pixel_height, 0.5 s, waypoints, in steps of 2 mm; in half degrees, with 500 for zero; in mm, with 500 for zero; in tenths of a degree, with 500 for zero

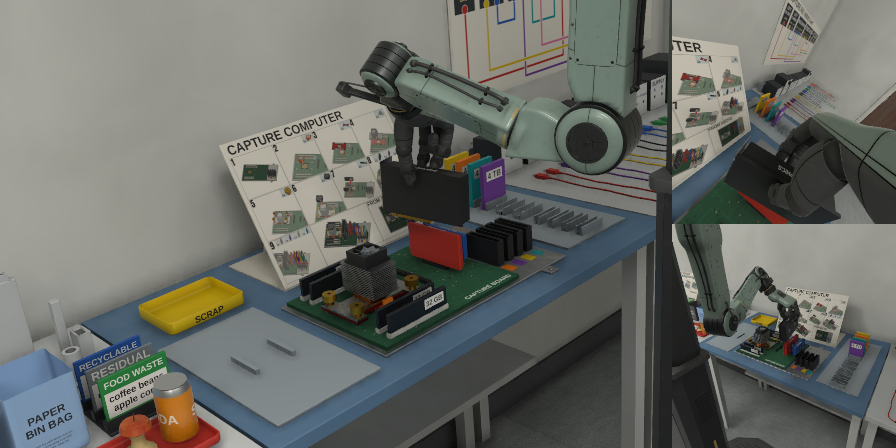R 94 489 1501, -8 99 14, 63 -6 77, 30, tips 19 31 148, 31 81 150, 8 81 150, -13 52 68. Base. Camera 1493, -4 36 93, 99 11 0

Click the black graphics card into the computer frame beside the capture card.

R412208474498520500485t502524492i498486496m499488496r500500500 B500500500
